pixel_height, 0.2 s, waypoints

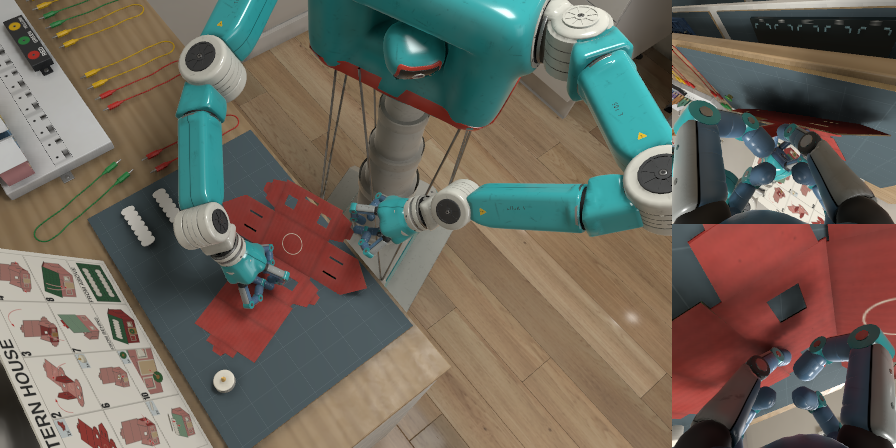R -88 996 393, 46 88 -12, 85 -47 -21, 6, tips 0 0 123, 19 0 91, 0 20 91, -19 0 91. L 77 918 477, -69 71 15, 69 71 -16, 7, tips 0 1 124, 19 0 91, 0 -19 91, -19 0 91. Base. Camera 1017, 3 88 47, 100 -4 0

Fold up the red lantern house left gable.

R268285014501499500518t500482508i500500500m500500500r500500501 L372257063499490495499t500500499i500500500m500501500r500500501 B499500500
